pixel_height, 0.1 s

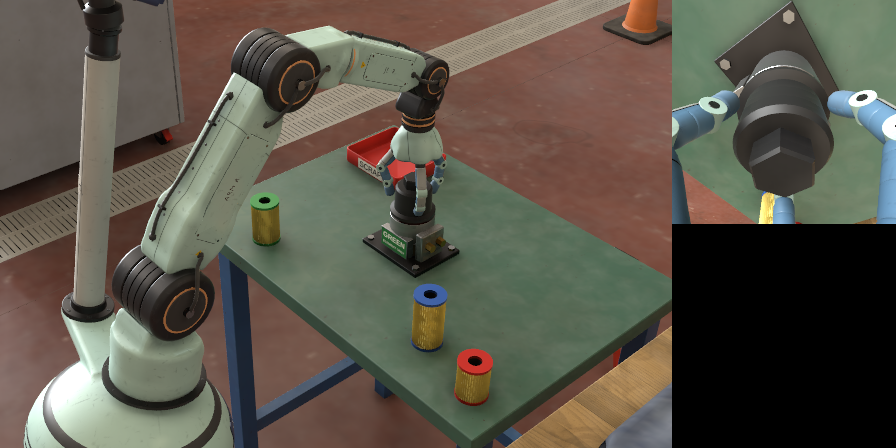R 149 1006 1515, 0 100 0, 92 0 -39, 76, tips 0 -46 146, 40 23 147, -40 23 147. Base. Camera 1131, 0 58 82, 100 0 0

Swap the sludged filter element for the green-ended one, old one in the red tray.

R413194125500556500494t500505500i496497500m504498500 B500500500
